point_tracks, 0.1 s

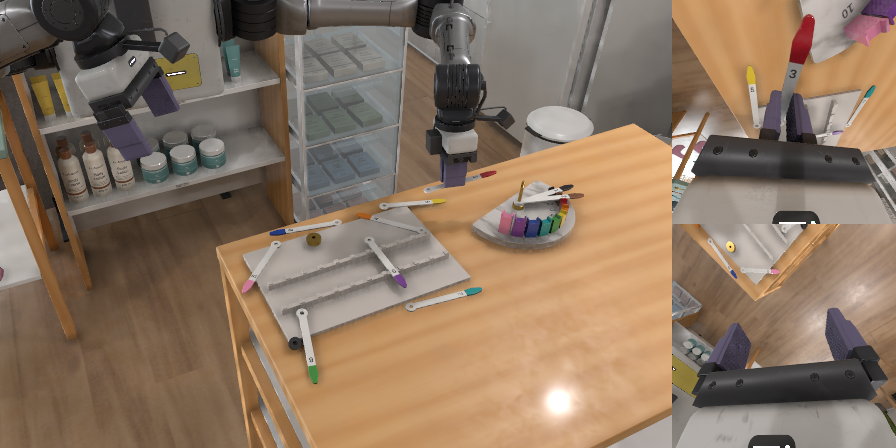R -241 -127 835, 34 74 58, -14 65 -75, 94. L 212 -85 1170, 6 84 54, 15 52 -84, 11. Base. Camera 768, 0 -77 -64
0: (97.5, 41.2, 0.765)
1: (163.6, 102.3, 0.877)
2: (132.6, 149.9, 0.792)
10: (454.5, 114.5, 1.105)
11: (454.3, 180.2, 1.157)
12: (449.2, 172.3, 1.183)
base: (0.000, 0.000, 0.000)

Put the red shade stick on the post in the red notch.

0: (97.6, 41.3, 0.765)
1: (163.6, 102.4, 0.877)
2: (132.6, 150.0, 0.792)
10: (498.4, 112.4, 1.093)
11: (489.3, 176.0, 1.155)
12: (486.6, 170.2, 1.171)
